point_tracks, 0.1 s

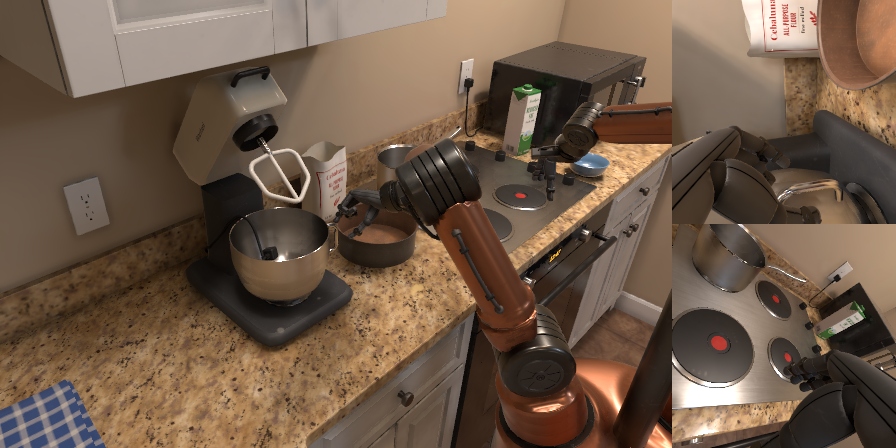R 476 -87 1210, 0 85 53, 2 -53 85, 81, tips 13 -10 103, 18 89 104, 3 90 105, -11 90 102. L 19 5 1128, -64 75 19, 52 60 -61, 30, tips 13 -10 104, 13 -68 105, 5 -37 63, -8 -34 56. Camera 1670, 0 -85 -53
0: (553.8, 136.4, 1.147)
1: (549.5, 195.9, 1.168)
2: (535.8, 175.5, 1.253)
3: (0.013, -0.010, 0.103)
4: (0.018, 0.089, 0.104)
5: (0.003, 0.090, 0.105)
6: (-0.011, 0.090, 0.102)
10: (380.4, 182.7, 1.106)
11: (350.0, 232.4, 1.113)
12: (337.7, 218.5, 1.143)
13: (0.013, -0.010, 0.104)
14: (0.013, -0.068, 0.105)
15: (0.005, -0.037, 0.063)
16: (-0.008, -0.034, 0.056)

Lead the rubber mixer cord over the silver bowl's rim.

0: (553.7, 136.3, 1.147)
1: (549.4, 195.8, 1.168)
2: (535.7, 175.5, 1.253)
10: (375.5, 187.6, 1.111)
11: (344.0, 235.7, 1.120)
12: (334.1, 224.6, 1.144)
13: (0.013, -0.015, 0.104)
14: (0.013, -0.062, 0.105)
15: (0.005, -0.037, 0.062)
16: (-0.008, -0.034, 0.055)
